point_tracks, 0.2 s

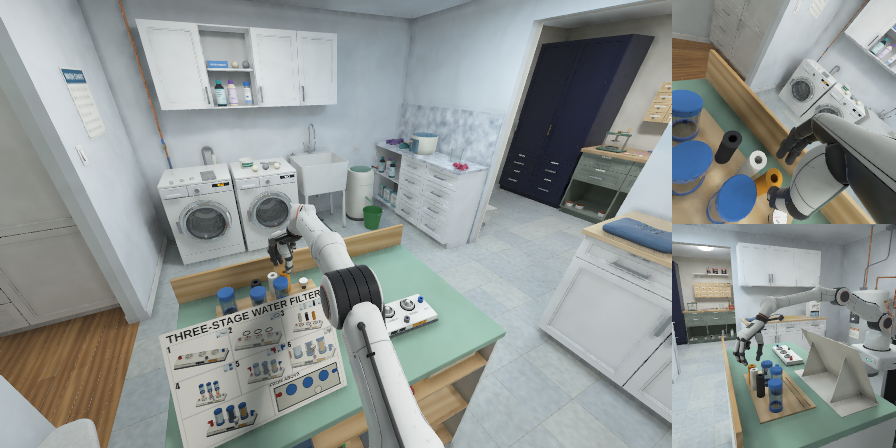R -212 163 1036, -1 88 48, -66 -36 66, 49, tips 21 31 176, 33 102 178, 9 102 178, -14 57 94, -30 55 85. Base. Camera 1644, 0 -88 -48
0: (279.0, 238.4, 0.979)
1: (286.5, 268.2, 1.013)
2: (277.3, 260.1, 1.059)
3: (0.021, 0.031, 0.176)
4: (0.033, 0.102, 0.178)
5: (0.009, 0.102, 0.178)
6: (-0.014, 0.057, 0.094)
7: (-0.030, 0.055, 0.085)
base: (0.000, 0.000, 0.000)

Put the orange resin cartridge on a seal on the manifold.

0: (279.2, 238.5, 0.979)
1: (286.6, 268.3, 1.014)
2: (277.4, 260.1, 1.059)
6: (-0.014, 0.057, 0.093)
7: (-0.029, 0.055, 0.084)
